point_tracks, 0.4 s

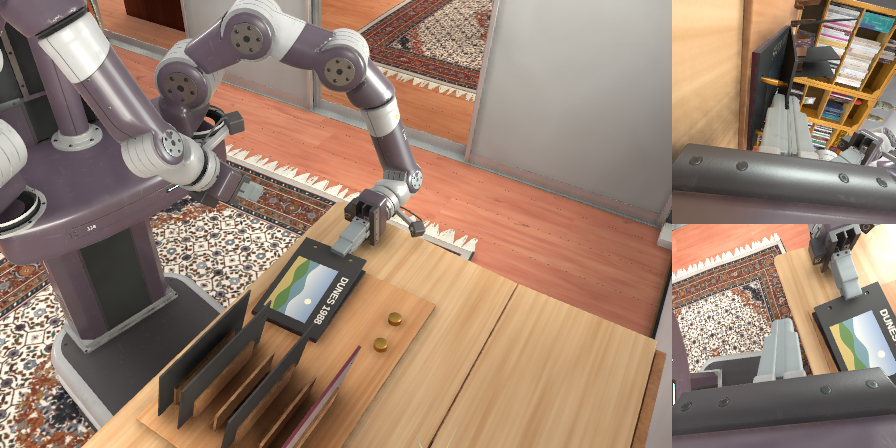R -140 -54 951, 47 20 86, 74 44 -51, 0. L 9 48 1021, -56 63 -53, -5 -67 -74, 2. Base. Camera 741, 1 -76 -65
0: (203.9, 170.5, 0.848)
1: (247.6, 188.1, 0.957)
2: (255.6, 193.1, 0.946)
10: (374.9, 208.7, 1.085)
11: (339.6, 245.8, 1.012)
12: (340.1, 253.7, 1.029)
base: (0.000, 0.000, 0.000)

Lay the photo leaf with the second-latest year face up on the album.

0: (203.8, 170.4, 0.848)
1: (247.5, 188.0, 0.957)
2: (255.5, 193.0, 0.946)
10: (373.6, 206.8, 1.080)
11: (338.7, 250.0, 1.018)
12: (339.9, 256.0, 1.035)
